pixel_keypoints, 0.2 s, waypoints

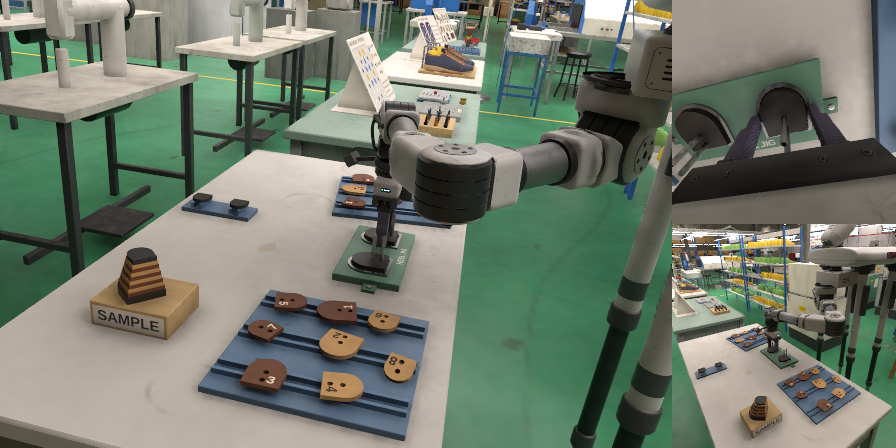R 95 16 1171, -8 92 39, 24 -37 90, 67. Base. Camera 494, 8 -92 -39

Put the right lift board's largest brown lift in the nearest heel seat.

R555408493543509493553485493 B500500500
